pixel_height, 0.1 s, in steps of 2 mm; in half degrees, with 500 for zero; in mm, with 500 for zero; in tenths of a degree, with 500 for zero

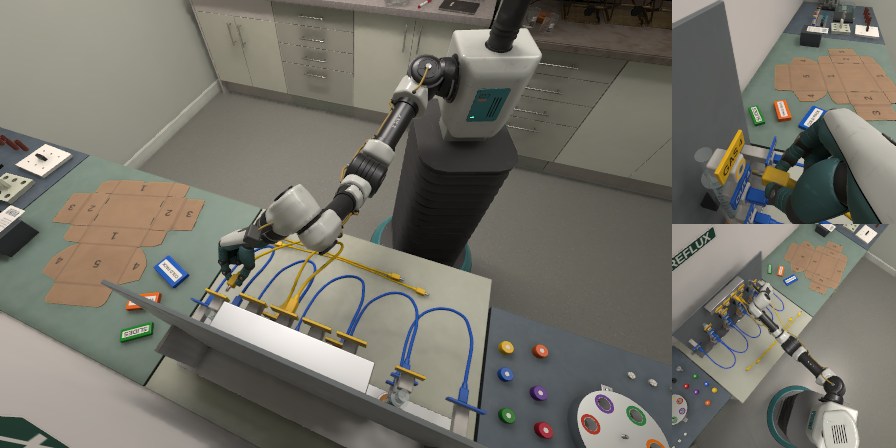R -240 587 275, -25 82 -51, -91 -1 42, 3, tips 17 34 124, 16 59 125, 7 45 63, -10 43 56, -22 42 51. Base. Camera 1679, -3 82 57, 100 4 0

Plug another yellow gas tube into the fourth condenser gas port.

R233277546499500499497t501511497i502488496m500500500r500500500l500500500 B500500500
